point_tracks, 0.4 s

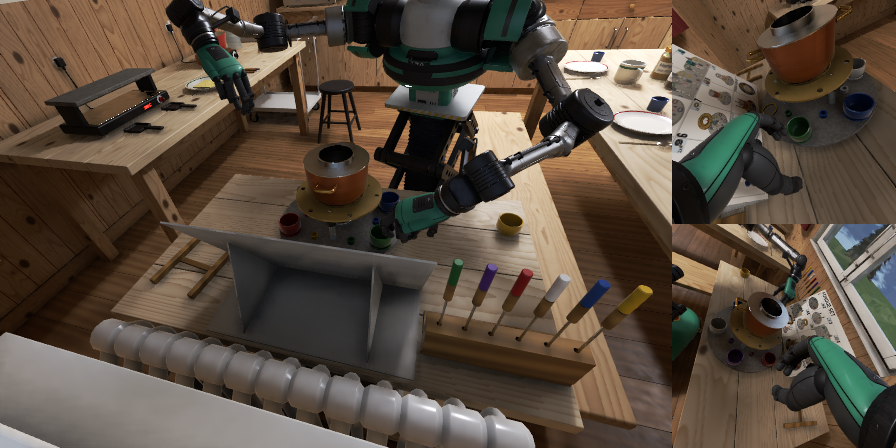R -230 -286 737, 7 73 67, 70 44 -56, 22, tips 15 28 124, 23 65 126, 6 65 125, -10 41 66, -22 39 59. L 163 16 661, 13 55 82, 98 5 -19, 68, tips 15 -5 125, 24 -88 126, 6 -89 125, -10 -41 66, -21 -40 59. Base. Camera 1261, -7 -74 -67
0: (225.1, 50.7, 0.656)
1: (236.4, 103.9, 0.749)
2: (245.5, 107.8, 0.725)
3: (0.015, 0.028, 0.124)
4: (0.023, 0.065, 0.126)
5: (0.006, 0.065, 0.125)
6: (-0.010, 0.041, 0.066)
7: (-0.022, 0.039, 0.059)
10: (414.4, 195.8, 0.562)
11: (430.7, 231.3, 0.653)
12: (389.3, 229.0, 0.670)
13: (0.015, -0.005, 0.125)
14: (0.024, -0.088, 0.126)
15: (0.006, -0.089, 0.125)
16: (-0.010, -0.041, 0.066)
17: (-0.021, -0.040, 0.059)
base: (0.000, 0.000, 0.000)

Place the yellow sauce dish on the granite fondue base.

0: (225.1, 50.8, 0.656)
1: (236.4, 104.0, 0.749)
2: (245.4, 107.8, 0.725)
3: (0.015, 0.029, 0.125)
7: (-0.021, 0.039, 0.060)
10: (456.0, 188.5, 0.593)
11: (474.4, 228.9, 0.664)
12: (437.4, 213.4, 0.712)
13: (0.015, -0.006, 0.125)
14: (0.024, -0.089, 0.126)
17: (-0.021, -0.040, 0.060)
